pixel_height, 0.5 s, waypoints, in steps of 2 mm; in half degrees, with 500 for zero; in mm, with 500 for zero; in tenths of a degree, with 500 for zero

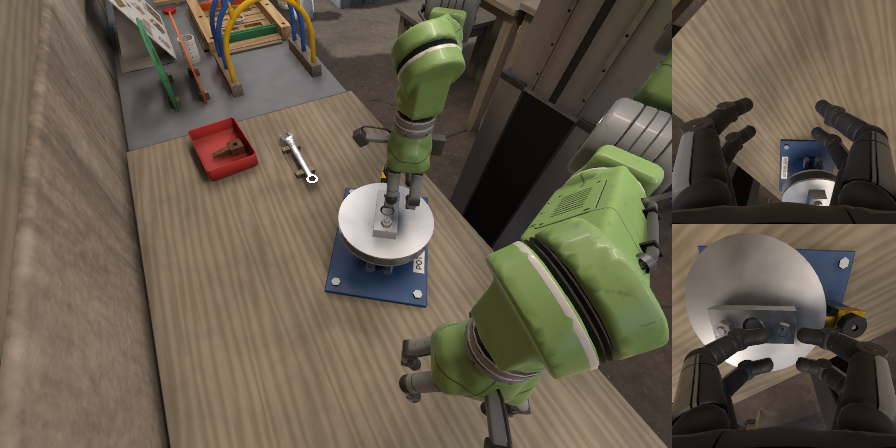R 116 471 421, 0 100 0, 11 0 99, 26, tips 19 -21 131, 18 21 131, -18 21 130, -18 -20 131. L 138 441 86, 0 100 0, -99 0 16, 69, tips 18 42 146, 18 -43 147, -18 -43 146, -18 43 146. Base. Camera 1416, 0 80 60, 100 0 0

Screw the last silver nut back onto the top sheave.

R392189468499370500489t499506500i500494500m500495500r500505500 L450383488500500500501t500500500i500499500m500500500r500500500 B500500499
